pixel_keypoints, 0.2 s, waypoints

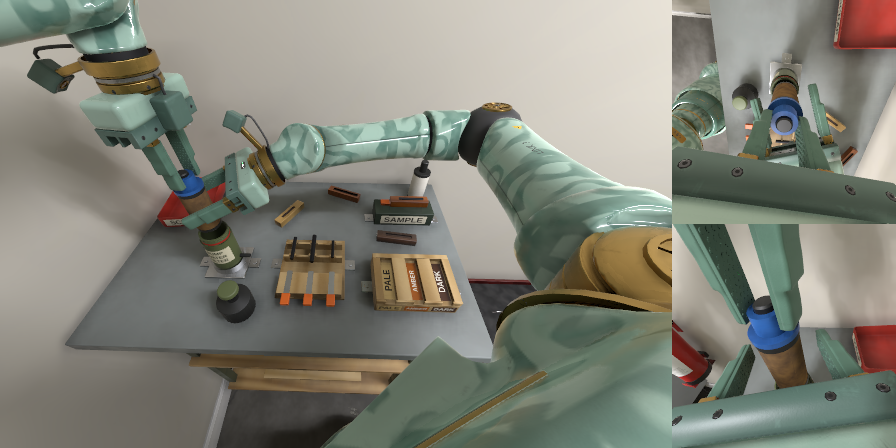R -236 -33 410, -90 43 3, -31 -69 65, 73. L -229 -74 366, 0 69 72, 18 -71 68, 29. Base. Head -37 47. Camera 450, 0 -68 -73

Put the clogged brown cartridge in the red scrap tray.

R423422500358484536361454469 L300293497352418473343430526 B500499500
